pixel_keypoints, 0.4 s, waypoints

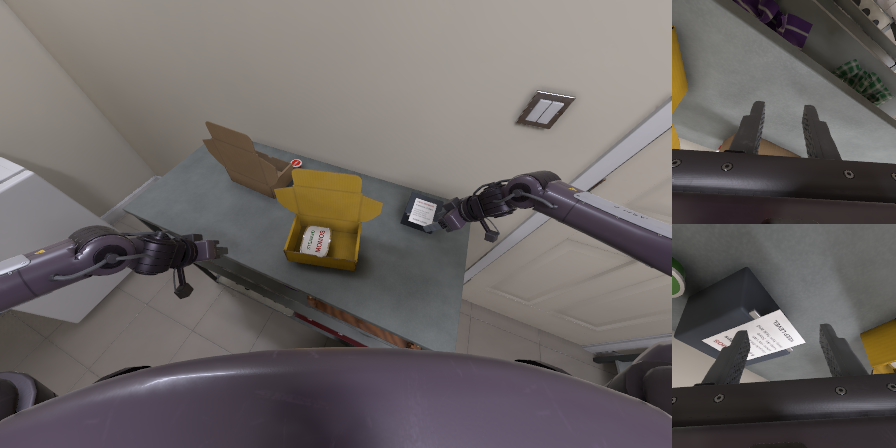R 320 -7 725, -32 23 92, -74 55 -39, 67. L -346 81 648, 7 11 99, -99 15 6, 36. Base. Head -1 55. Camera 707, 0 -57 -82

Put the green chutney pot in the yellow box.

R652454575625462562613483563 L350542499371542499390538499 B500500500 E500500
